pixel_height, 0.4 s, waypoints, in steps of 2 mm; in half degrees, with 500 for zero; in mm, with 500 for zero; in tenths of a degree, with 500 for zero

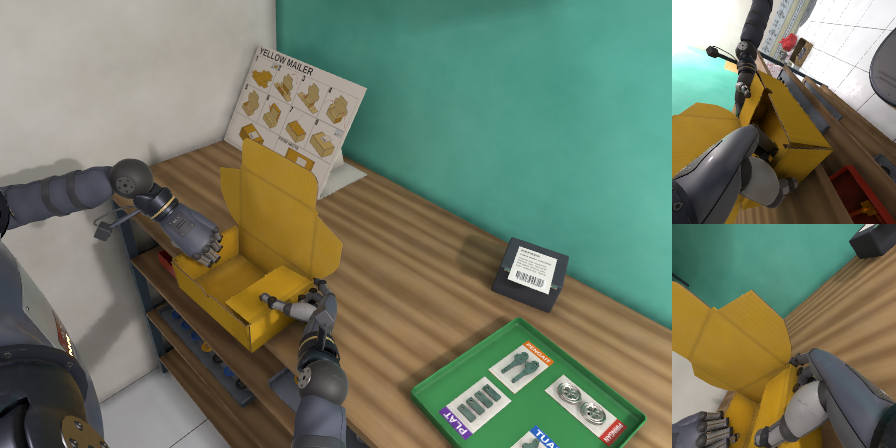R -49 614 591, -71 11 69, 70 13 70, 68, tips 21 -8 123, 15 105 123, 6 44 74, -10 41 67, -22 39 59. L -221 647 690, 27 90 35, -75 -3 66, 4, tips 15 -28 124, 18 -45 120, 6 -47 63, -10 -43 56, -22 -41 51. Base. Camera 1501, 4 61 79, 100 -6 0

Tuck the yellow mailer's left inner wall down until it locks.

R289290440500500499498t488502500m501499501r500500500l500500500 L210266420496502499496t506454477i505521485m500503500r500500500l501500501 B500500500
